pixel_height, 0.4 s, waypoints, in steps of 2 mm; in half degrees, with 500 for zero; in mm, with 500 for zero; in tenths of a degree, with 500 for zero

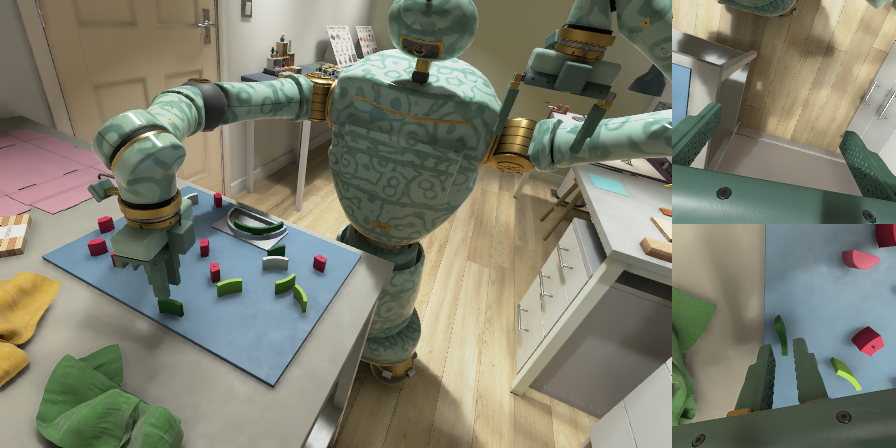R -196 387 370, 1 100 1, 14 -1 99, 18. L 355 141 545, 0 100 0, 94 0 -34, 110. Base. Camera 1218, 8 55 83, 99 -15 0

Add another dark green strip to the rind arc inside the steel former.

R169298400499500500500 L537135538 B500500500
